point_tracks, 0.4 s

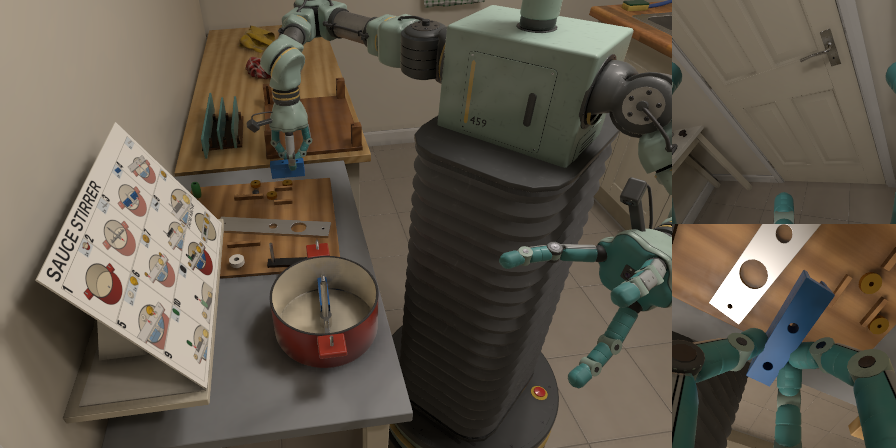R -104 -153 1184, 4 81 58, -6 -58 81, 13, tips 0 -22 146, 6 9 142, -6 9 142. L 240 89 510, -88 37 -30, -47 -59 65, 142, tips 0 82 147, 71 -41 147, -71 -41 147. Base. Camera 788, -3 -78 -62
0: (287.1, 112.4, 1.115)
1: (291.6, 162.7, 1.171)
2: (291.8, 156.2, 1.198)
3: (0.000, -0.022, 0.146)
4: (0.006, 0.009, 0.142)
5: (-0.006, 0.009, 0.142)
10: (646.0, 263.5, 0.546)
11: (511.2, 259.4, 0.563)
12: (634.8, 370.6, 0.457)
13: (0.000, 0.082, 0.147)
14: (0.071, -0.041, 0.147)
15: (-0.071, -0.041, 0.147)
base: (0.000, 0.000, 0.000)

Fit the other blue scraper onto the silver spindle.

0: (289.0, 114.8, 1.014)
1: (296.3, 167.9, 1.076)
2: (293.5, 163.9, 1.091)
3: (0.000, -0.004, 0.138)
4: (-0.003, -0.003, 0.134)
5: (0.003, -0.002, 0.135)
10: (646.3, 263.5, 0.546)
11: (511.6, 259.2, 0.563)
12: (635.2, 370.4, 0.457)
